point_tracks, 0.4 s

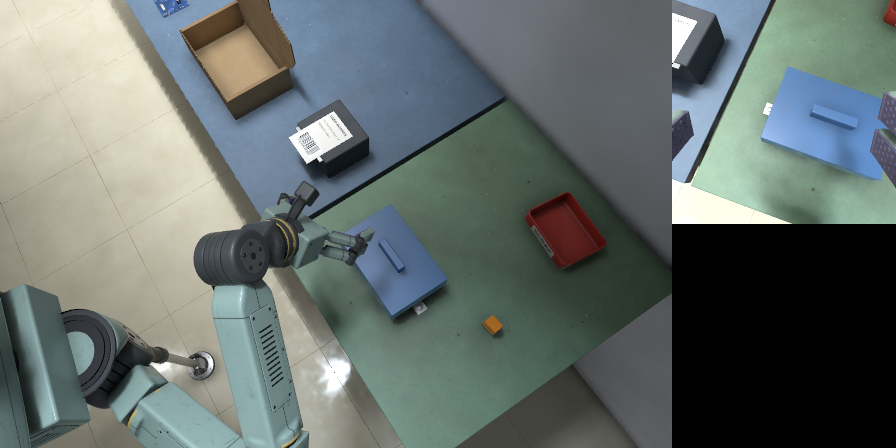R -2 -9 819, 51 -21 83, 77 54 -34, 120. Base. Camera 992, -8 -36 -93
0: (291.0, 233.7, 0.719)
1: (302.0, 195.1, 0.843)
2: (368.0, 240.7, 0.795)
base: (0.000, 0.000, 0.000)

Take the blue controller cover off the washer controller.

0: (334.4, 246.2, 0.755)
1: (355.3, 202.4, 0.869)
2: (406.6, 263.6, 0.821)
